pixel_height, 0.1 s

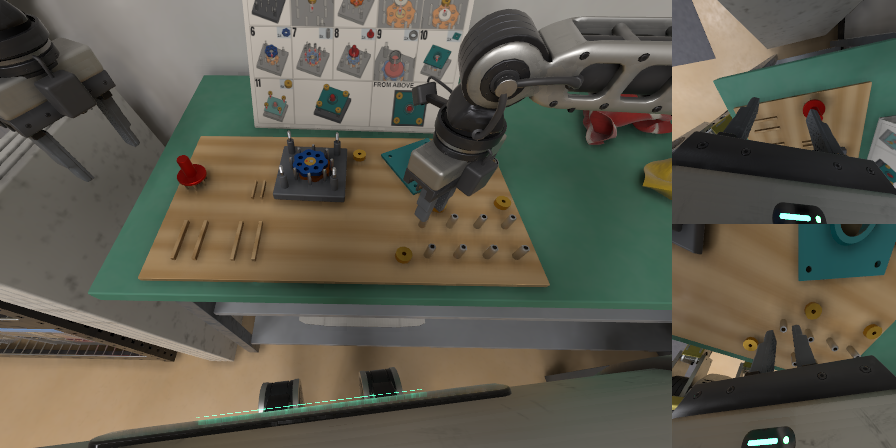R 142 330 253, 0 100 0, 82 0 58, 24. L -317 263 295, -1 100 0, 44 0 90, 67. Base. Head -6 56. Camera 390, 0 83 56, 100 0 0

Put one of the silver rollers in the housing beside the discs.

R429207056500501500500 L105152127500500500499 B500500500
